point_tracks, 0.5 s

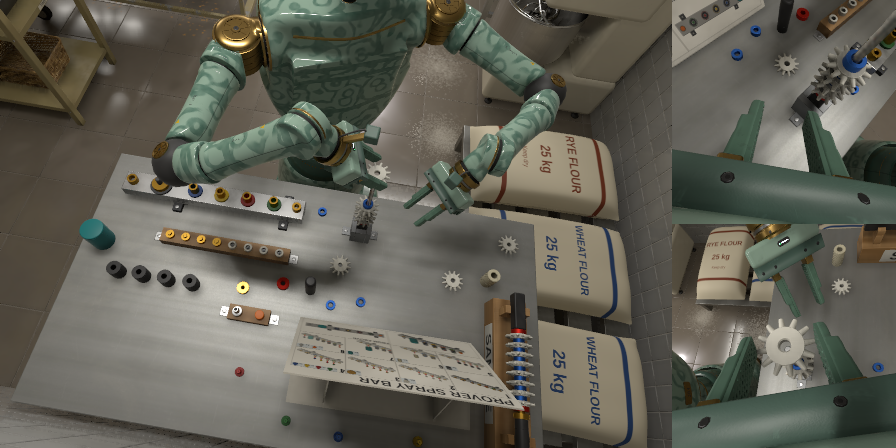R 82 -105 833, 65 22 73, 13 91 -40, 55. L 181 -25 956, -68 56 47, -44 -83 35, 38. Base. Camera 1029, 6 -41 -91
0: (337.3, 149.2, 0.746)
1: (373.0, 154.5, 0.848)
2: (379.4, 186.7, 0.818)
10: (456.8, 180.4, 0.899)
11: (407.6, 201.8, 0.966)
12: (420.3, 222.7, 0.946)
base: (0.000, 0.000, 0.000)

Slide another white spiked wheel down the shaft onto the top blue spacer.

0: (336.1, 157.7, 0.769)
1: (371.4, 163.9, 0.869)
2: (376.8, 191.2, 0.843)
10: (425.8, 226.7, 0.908)
11: (379.5, 246.6, 0.974)
12: (392.7, 267.8, 0.954)
